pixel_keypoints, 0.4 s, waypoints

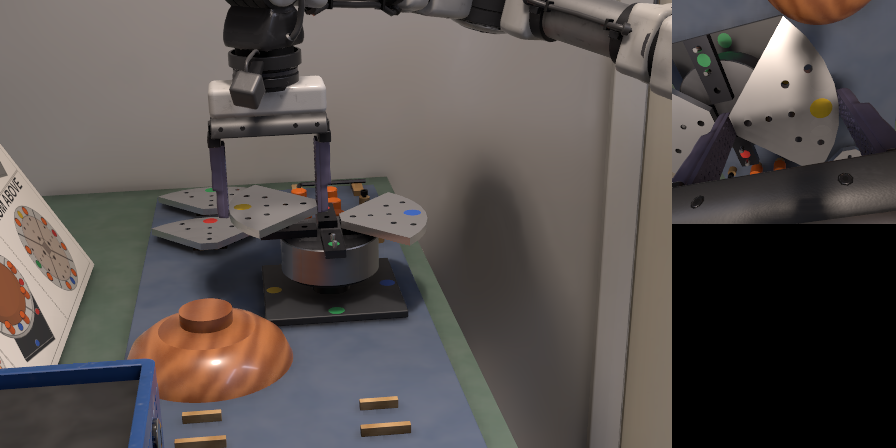R -64 -23 1016, 3 94 34, -99 6 -8, 87. Camera 446, -3 -94 -35

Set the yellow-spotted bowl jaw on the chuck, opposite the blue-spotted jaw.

R431306504485476503388484504
